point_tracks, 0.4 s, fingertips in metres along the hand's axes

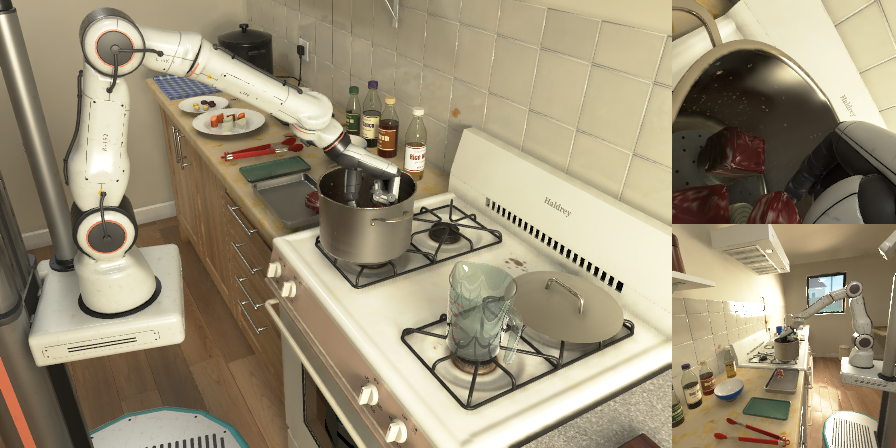R 96 -5 1327, 12 98 17, 94 -17 30, 25, tips 21 33 177, 22 95 178, 10 64 89, -14 61 79, -31 59 72. Base. Camera 793, 0 -86 -51
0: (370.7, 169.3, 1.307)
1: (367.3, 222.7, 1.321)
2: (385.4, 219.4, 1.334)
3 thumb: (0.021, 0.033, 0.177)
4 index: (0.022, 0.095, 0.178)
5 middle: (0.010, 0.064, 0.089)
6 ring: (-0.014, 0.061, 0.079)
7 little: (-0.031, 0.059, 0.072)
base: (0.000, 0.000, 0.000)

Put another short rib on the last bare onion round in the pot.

0: (370.2, 178.1, 1.318)
1: (369.9, 230.4, 1.333)
2: (381.9, 228.1, 1.342)
3 thumb: (0.022, 0.044, 0.175)
4 index: (0.023, 0.085, 0.176)
6 ring: (-0.014, 0.062, 0.079)
7 little: (-0.030, 0.059, 0.073)
